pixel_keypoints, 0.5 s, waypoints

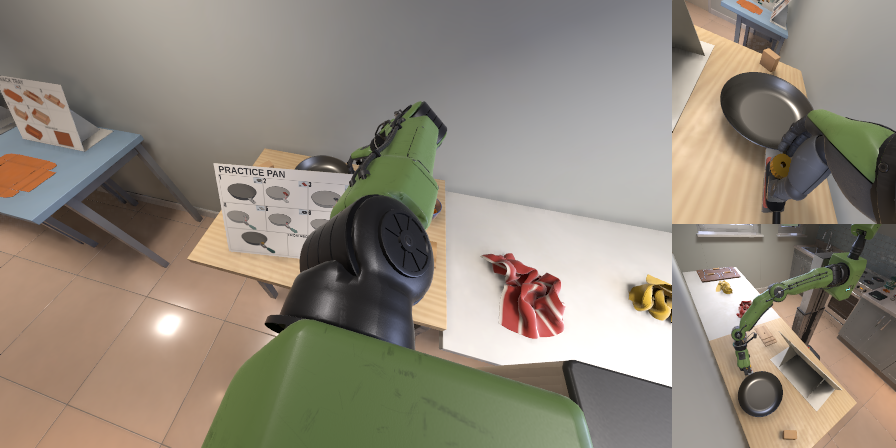R 92 -195 892, 1 66 75, -80 -44 40, 43, tips 15 18 125, 24 76 126, 7 76 125, -10 40 66. Base. Head -74 56. Camera 700, 0 -56 -83

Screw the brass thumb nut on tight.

R524400467531424514512428483t500500500i500501500m500500500r500501500 B500500500
